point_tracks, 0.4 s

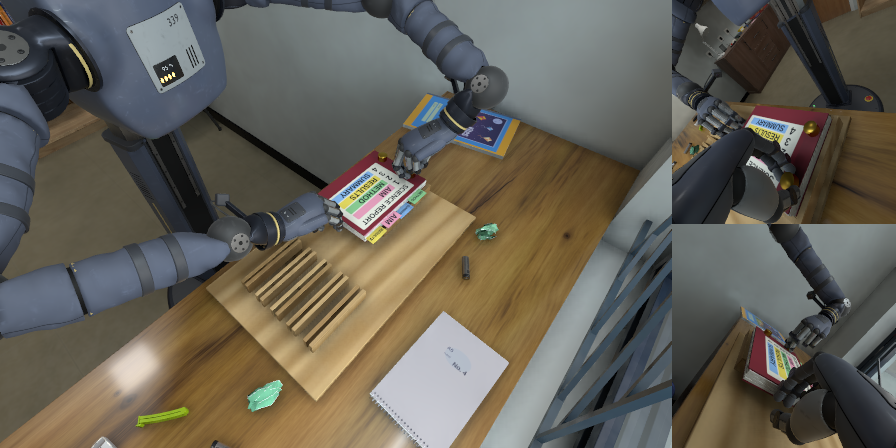R -25 -4 750, 42 30 86, 68 -73 -8, 8, tips 15 35 124, 21 58 125, 4 59 125, -12 59 122, -28 61 109. L 168 -118 804, 2 63 78, 98 -15 9, 12, tips 18 -33 124, 24 -61 125, 6 -60 124, -10 -42 56, -22 -42 51. Camera 630, -3 -62 -78
0: (292.3, 200.7, 0.647)
1: (318.1, 226.1, 0.751)
2: (327.4, 216.0, 0.749)
3: (0.015, 0.035, 0.124)
4: (0.021, 0.058, 0.125)
5: (0.004, 0.059, 0.125)
6: (-0.012, 0.059, 0.122)
7: (-0.028, 0.061, 0.109)
10: (419.8, 124.0, 0.710)
11: (418.0, 168.6, 0.805)
12: (403.9, 170.6, 0.802)
13: (0.018, -0.033, 0.124)
14: (0.024, -0.061, 0.125)
15: (0.006, -0.060, 0.124)
16: (-0.010, -0.042, 0.056)
17: (-0.022, -0.042, 0.051)

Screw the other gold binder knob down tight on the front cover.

0: (292.1, 200.8, 0.647)
1: (318.0, 226.2, 0.751)
2: (327.2, 216.2, 0.749)
7: (-0.028, 0.061, 0.110)
10: (420.2, 123.8, 0.708)
11: (415.8, 169.2, 0.802)
12: (406.6, 169.1, 0.803)
13: (0.012, -0.053, 0.116)
14: (0.022, -0.049, 0.121)
15: (0.006, -0.054, 0.122)
17: (-0.021, -0.041, 0.051)
